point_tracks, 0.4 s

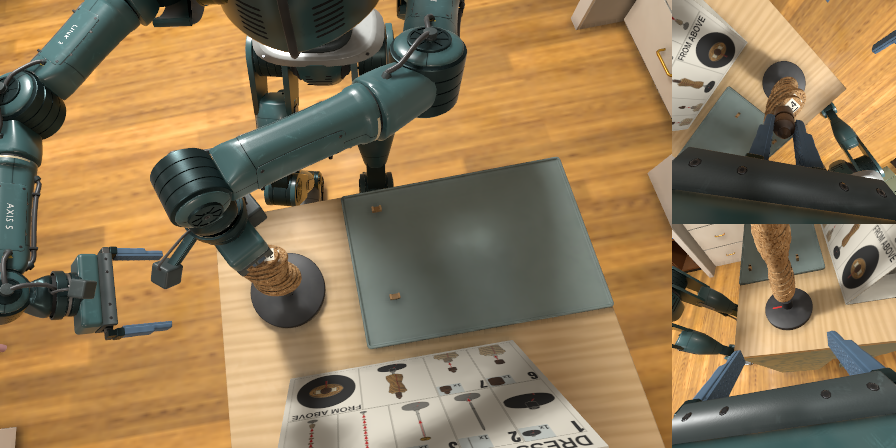R -292 108 750, 74 4 67, 25 91 -34, 110. L -122 34 637, 9 33 94, -62 -72 31, 25. Base. Camera 900, -9 -33 -94
0: (75.3, 293.2, 0.669)
1: (152.6, 252.1, 0.772)
2: (162.2, 327.9, 0.728)
10: (220.0, 218.3, 0.525)
11: (238.8, 235.8, 0.644)
12: (257.2, 259.8, 0.630)
base: (0.000, 0.000, 0.000)

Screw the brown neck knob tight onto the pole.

10: (220.1, 218.4, 0.525)
11: (251.6, 235.8, 0.643)
12: (244.1, 259.8, 0.632)
